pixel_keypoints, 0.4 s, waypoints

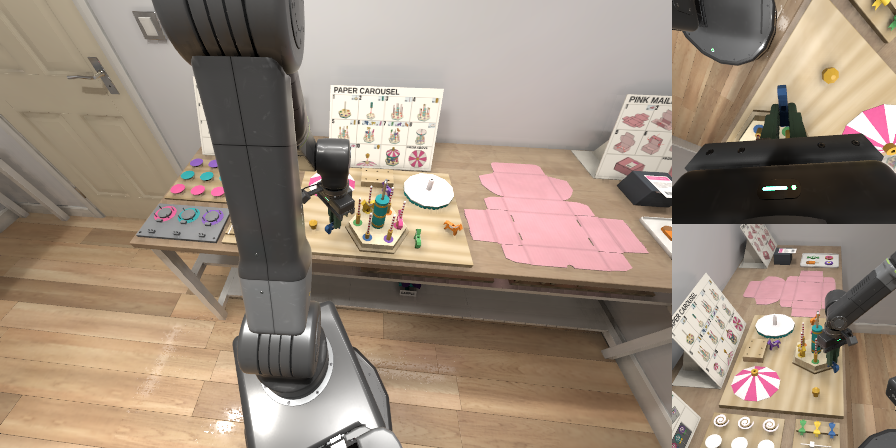R -2 -6 747, 0 63 77, -57 -64 52, 12. Camera 685, 0 -64 -77

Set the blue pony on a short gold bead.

R510461412508513423508504423
